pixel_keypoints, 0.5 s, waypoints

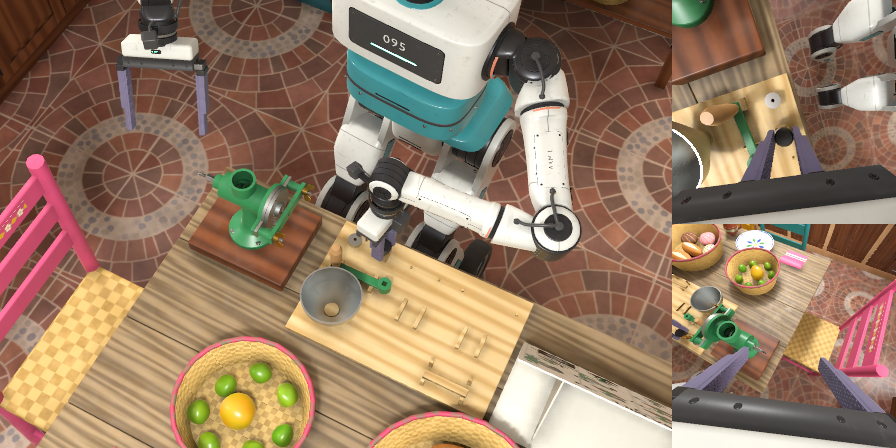R -317 -186 1695, -1 86 51, -99 -8 11, 128. L 96 46 1828, 1 49 87, 60 -70 39, 32. Base. Camera 1664, -1 -49 -87

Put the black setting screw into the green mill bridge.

R326260500 L550482487551513488539536489
